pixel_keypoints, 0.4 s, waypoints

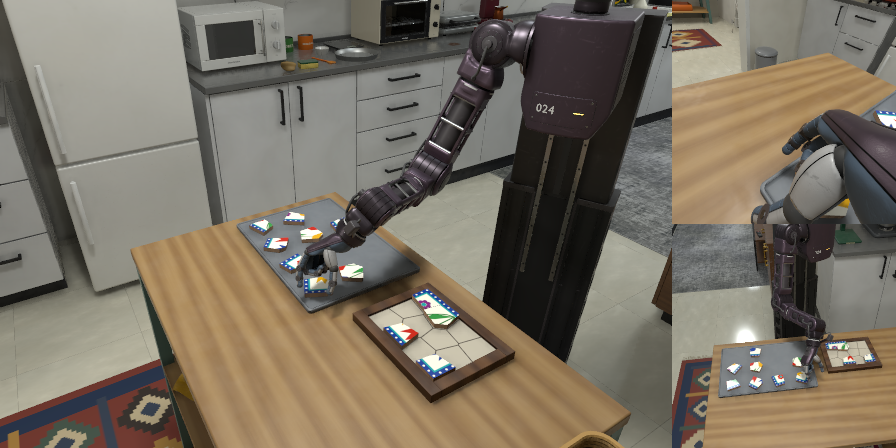R -43 125 1025, -17 99 2, -88 -16 45, 38, tips 12 5 105, 13 74 105, 5 37 62, -8 33 55, -18 33 50. Base. Camera 683, -2 -87 -50

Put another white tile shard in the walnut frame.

R477466610464545622451532626t500500500i500500500m500500499r500500500l500500500 B500500500
